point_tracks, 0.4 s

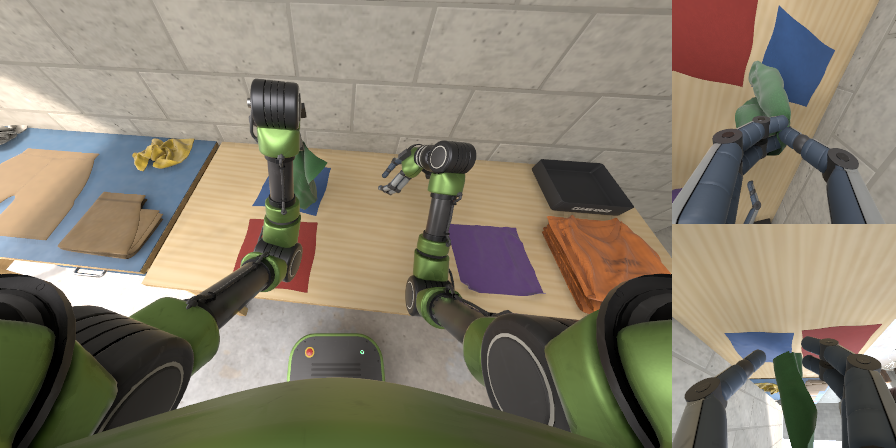R 159 -137 720, -51 33 79, -15 87 -46, 39, tips 0 -29 146, 12 27 147, -12 27 147. L -109 -225 616, 0 20 98, -14 -97 20, 0, tips 0 3 141, 12 -4 144, -12 -6 144. Base. Head 0 58. Camera 771, 0 -53 -85
0: (414.1, 159.5, 0.625)
1: (385.1, 173.2, 0.734)
2: (384.1, 187.6, 0.706)
3: (0.000, -0.029, 0.146)
4: (0.012, 0.027, 0.147)
5: (-0.012, 0.027, 0.147)
10: (285.6, 110.7, 0.498)
11: (294.9, 137.8, 0.618)
12: (295.6, 144.3, 0.614)
13: (0.000, 0.003, 0.141)
14: (0.012, -0.004, 0.144)
15: (-0.012, -0.006, 0.144)
base: (0.000, 0.000, 0.000)
head: (0.000, 1.011)

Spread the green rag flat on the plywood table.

0: (414.2, 159.6, 0.624)
1: (385.1, 173.3, 0.733)
2: (384.2, 187.7, 0.706)
3: (0.000, -0.028, 0.146)
5: (-0.012, 0.028, 0.147)
10: (285.4, 110.7, 0.497)
11: (294.7, 137.8, 0.617)
12: (295.5, 144.4, 0.613)
13: (0.000, -0.013, 0.132)
14: (0.012, 0.008, 0.138)
15: (-0.012, 0.007, 0.138)
base: (-0.013, -0.088, -0.068)
